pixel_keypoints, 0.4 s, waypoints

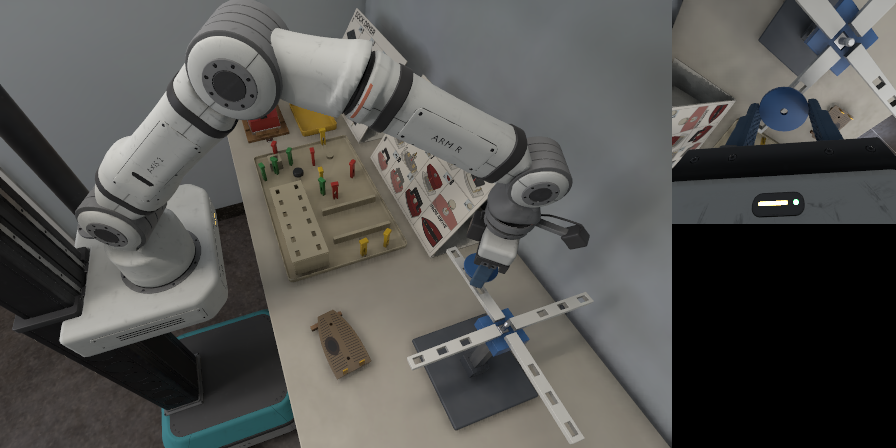R 254 73 630, 2 62 79, -42 72 -55, 57. Base. Camera 811, -4 -62 -78

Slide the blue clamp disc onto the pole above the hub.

R726578367693610386687664389 B500500500
